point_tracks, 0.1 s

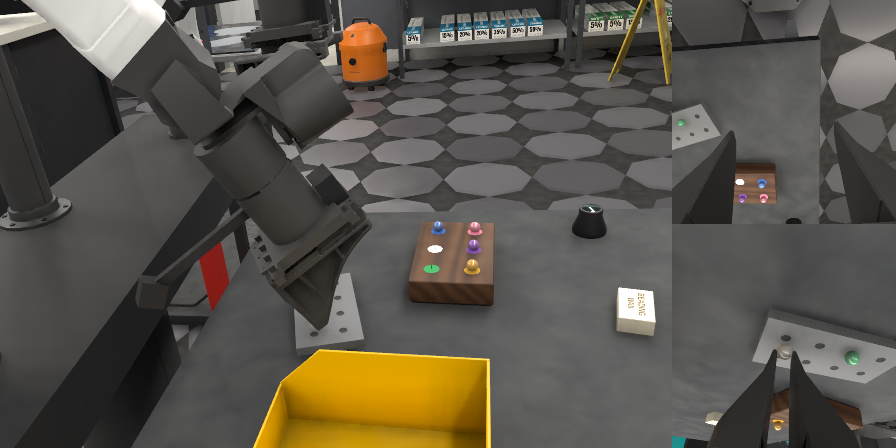R -20 86 571, 54 68 50, -30 -40 87, 11. L -82 -141 727, 16 90 41, 16 -43 89, 75. Camera 363, -10 -89 -45
0: (234.8, 227.8, 0.512)
1: (318.3, 322.9, 0.558)
2: (309.3, 305.6, 0.585)
10: (244.0, 0.6, 0.678)
11: (276.3, 95.7, 0.769)
12: (255.3, 116.6, 0.685)

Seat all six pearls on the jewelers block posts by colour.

0: (243.6, 205.1, 0.506)
1: (333.6, 297.1, 0.553)
2: (324.6, 282.3, 0.577)
10: (244.0, 0.6, 0.678)
11: (276.4, 95.7, 0.769)
12: (255.4, 116.5, 0.685)
